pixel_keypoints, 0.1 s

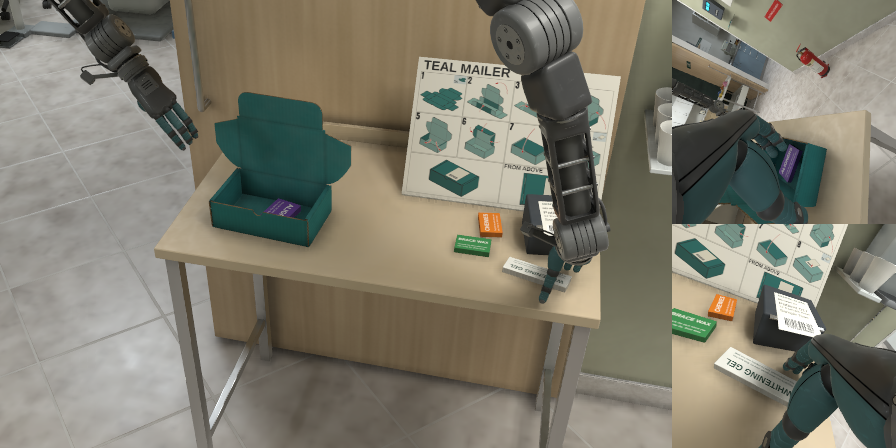R 407 103 1511, -14 75 65, 50 -51 70, 96, tips 15 -11 123, 21 100 126, 4 105 125, -13 106 122. L -332 -185 1659, 34 61 71, -55 -48 68, 73, tips 15 -3 124, 21 -91 126, 4 -90 125, -13 -92 121. Base. Camera 1807, -1 -81 -59

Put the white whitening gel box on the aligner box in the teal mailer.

R725509510695605512714556508t500500500i500504498m500499500r500500500 L308301500328350501349379499t500500500i500500500m500500500r500500500 B500500500
